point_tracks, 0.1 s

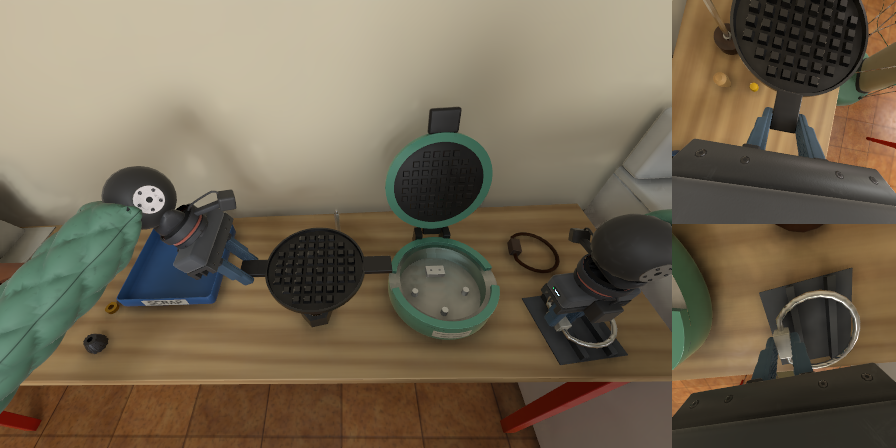R 407 170 555, 7 67 74, 99 -12 1, 19. L -161 82 557, 53 57 63, -1 75 -67, 32. Camera 601, -7 -66 -74
0: (595.9, 281.7, 0.467)
1: (548.5, 317.8, 0.555)
2: (569.6, 315.1, 0.556)
10: (192.5, 231.7, 0.482)
11: (243.8, 280.4, 0.540)
12: (249.7, 256.1, 0.575)

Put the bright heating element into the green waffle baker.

0: (606.1, 272.9, 0.448)
1: (560.3, 310.5, 0.537)
2: (572.2, 310.4, 0.536)
10: (191.7, 231.7, 0.482)
11: (244.2, 277.8, 0.542)
12: (249.0, 258.2, 0.571)
